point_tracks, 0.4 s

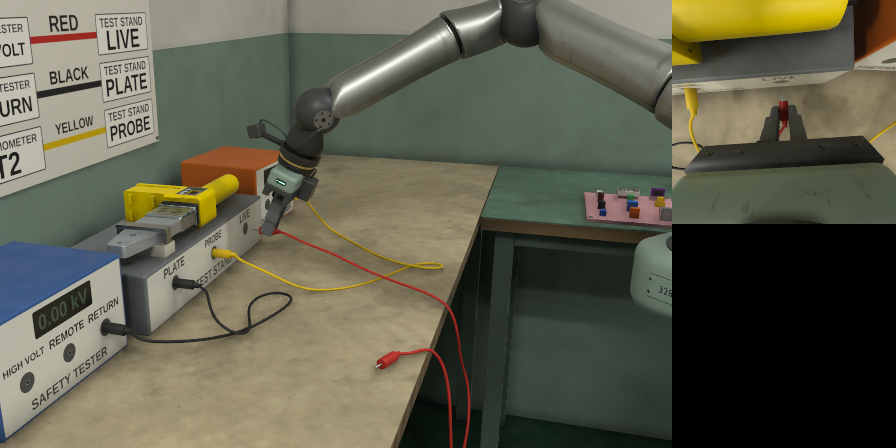R -114 4 1252, -38 83 40, 26 -32 91, 13. Base. Camera 439, 0 -95 -30
0: (294.0, 165.4, 1.204)
1: (266.1, 228.1, 1.237)
2: (272.5, 222.1, 1.267)
base: (0.000, 0.000, 0.000)

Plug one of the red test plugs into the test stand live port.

0: (291.4, 165.3, 1.204)
1: (264.9, 226.9, 1.243)
2: (268.9, 223.2, 1.261)
